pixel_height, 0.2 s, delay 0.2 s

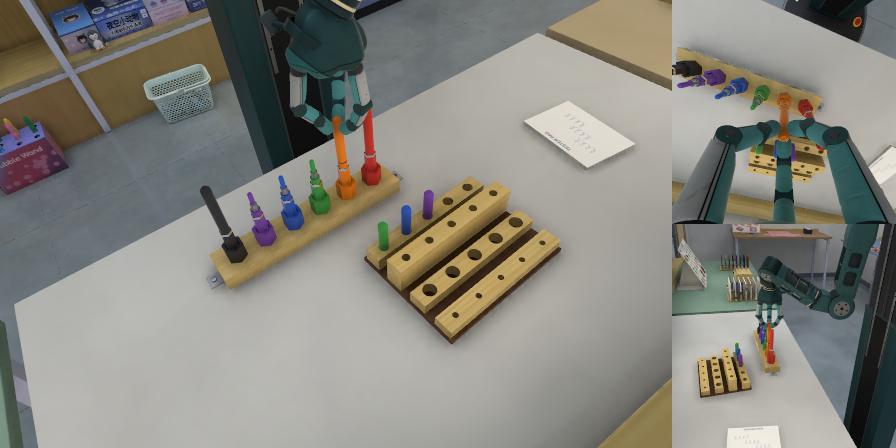R -42 375 495, -1 100 0, 92 1 38, 10, tips 0 -14 151, 11 7 151, -12 7 151. Camera 546, -9 77 64, 99 11 0

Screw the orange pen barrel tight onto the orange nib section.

R336121171500465500504t500499500i501501500m499501500
